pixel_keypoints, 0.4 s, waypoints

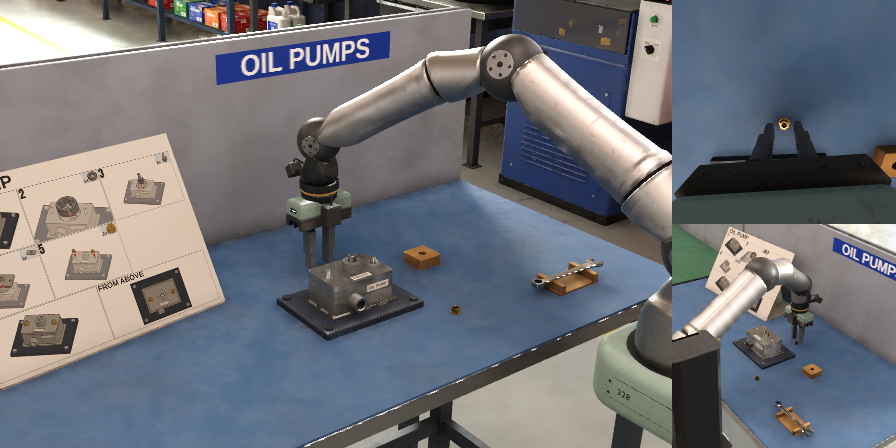R -30 62 1645, -1 92 39, 79 -24 57, 28. Base. Camera 734, 1 -92 -39

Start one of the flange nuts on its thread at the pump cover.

R482466503472564503493553503 B500500500
